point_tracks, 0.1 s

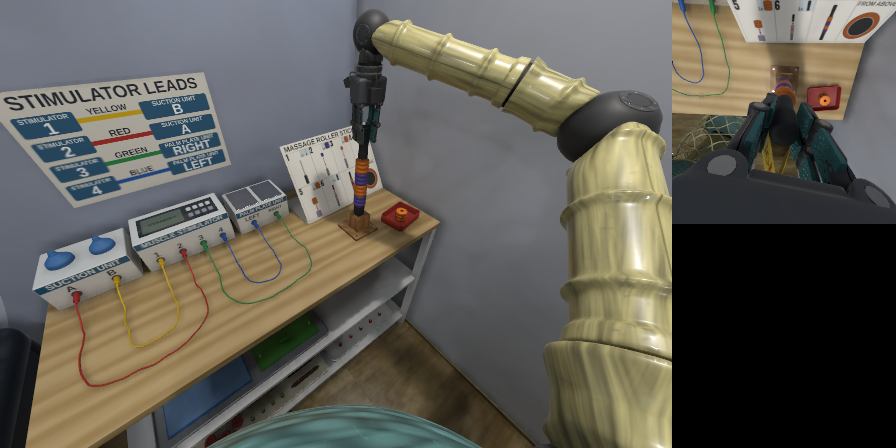R 82 -258 709, 0 76 64, 92 -25 30, 28. Head -9 40. Camera 617, 0 -76 -64
0: (366.9, 87.3, 0.632)
1: (355.9, 135.0, 0.702)
2: (370.7, 132.6, 0.716)
head: (-0.149, 0.701)

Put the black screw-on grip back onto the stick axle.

0: (366.9, 87.4, 0.632)
1: (356.7, 133.9, 0.709)
2: (370.1, 133.8, 0.710)
head: (-0.150, 0.700)
